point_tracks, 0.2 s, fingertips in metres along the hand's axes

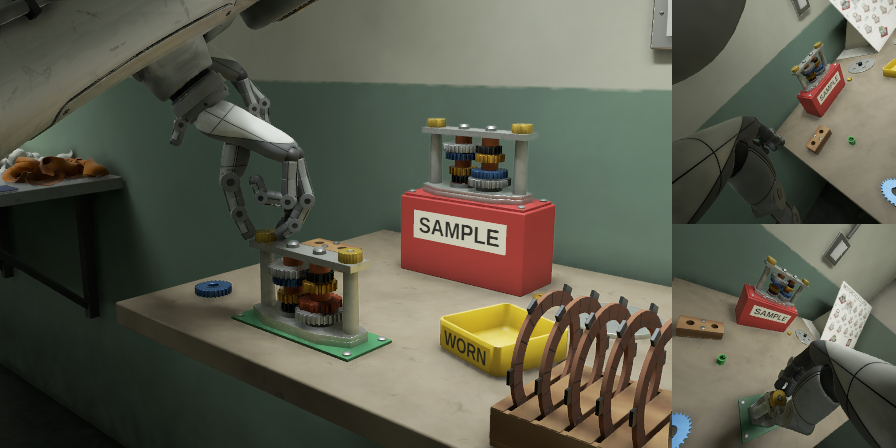R -80 2 850, 1 97 22, 100 -3 6, 21, tips 15 31 134, 26 68 135, 7 68 135, -11 43 72. L -164 -126 1058, 1 97 22, -92 10 -38, 104, tips 9 10 133, 25 -112 135, 6 -113 135, -11 -113 131. Camera 303, -1 -97 -23
0: (261.5, 119.2, 0.823)
1: (247.1, 225.4, 0.849)
2: (283.3, 224.4, 0.851)
3 thumb: (0.015, 0.031, 0.134)
4 index: (0.026, 0.068, 0.135)
5 middle: (0.007, 0.068, 0.135)
6 ring: (-0.011, 0.043, 0.072)
10: (215.2, 47.2, 1.031)
11: (175.6, 136.3, 1.034)
12: (260.9, 131.8, 1.081)
13 thumb: (0.009, 0.010, 0.133)
14 index: (0.025, -0.112, 0.135)
15 middle: (0.006, -0.113, 0.135)
16 ring: (-0.011, -0.113, 0.131)

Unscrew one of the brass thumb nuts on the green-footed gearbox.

0: (261.8, 119.2, 0.823)
1: (254.6, 225.2, 0.849)
2: (276.5, 224.6, 0.851)
3 thumb: (0.015, 0.036, 0.133)
4 index: (0.025, 0.064, 0.135)
5 middle: (0.007, 0.064, 0.135)
10: (215.1, 47.2, 1.031)
11: (175.6, 136.4, 1.034)
12: (260.9, 131.7, 1.081)
